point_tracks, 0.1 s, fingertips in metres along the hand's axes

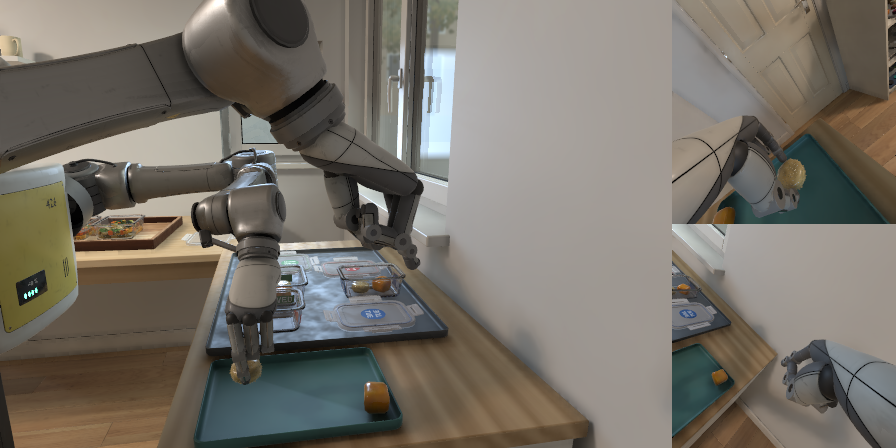R 30 45 414, 0 97 22, 92 -8 37, 0, tips 27 85 103, 31 114 134, 5 43 70, -11 40 63. L -128 200 602, 0 98 21, -9 -21 97, 25, tips 14 -21 134, 16 -79 135, 7 -47 73, -11 -45 64. Base. Camera 402, 0 -98 -22
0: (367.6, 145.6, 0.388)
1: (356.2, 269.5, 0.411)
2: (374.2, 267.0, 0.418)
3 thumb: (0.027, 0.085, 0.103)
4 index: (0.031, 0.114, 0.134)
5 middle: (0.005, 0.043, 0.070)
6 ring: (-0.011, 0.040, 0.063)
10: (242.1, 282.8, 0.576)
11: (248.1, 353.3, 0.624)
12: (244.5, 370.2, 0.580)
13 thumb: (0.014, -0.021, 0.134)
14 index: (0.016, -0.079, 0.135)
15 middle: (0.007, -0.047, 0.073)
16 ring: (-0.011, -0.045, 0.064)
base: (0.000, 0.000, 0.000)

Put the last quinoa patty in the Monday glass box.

0: (367.8, 145.6, 0.388)
1: (356.3, 269.4, 0.411)
2: (374.3, 267.0, 0.418)
3 thumb: (0.027, 0.086, 0.102)
4 index: (0.031, 0.119, 0.131)
5 middle: (0.006, 0.043, 0.069)
6 ring: (-0.010, 0.040, 0.064)
10: (250.7, 264.3, 0.627)
11: (256.3, 332.9, 0.667)
12: (252.0, 342.3, 0.638)
13 thumb: (0.014, -0.026, 0.133)
14 index: (0.017, -0.074, 0.134)
15 middle: (0.007, -0.047, 0.072)
